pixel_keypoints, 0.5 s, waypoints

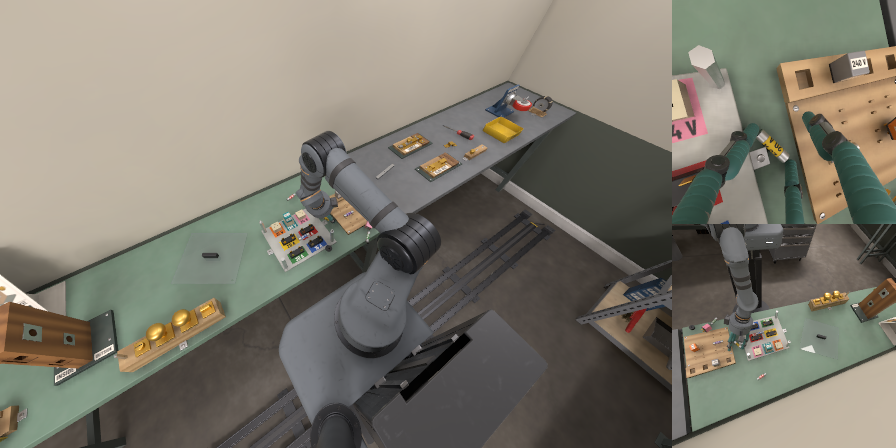R -36 -43 1077, 18 20 96, 39 -91 11, 65. Base. Camera 879, 0 -57 -82

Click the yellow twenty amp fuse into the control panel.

R485474500490490503493478498 B500501500
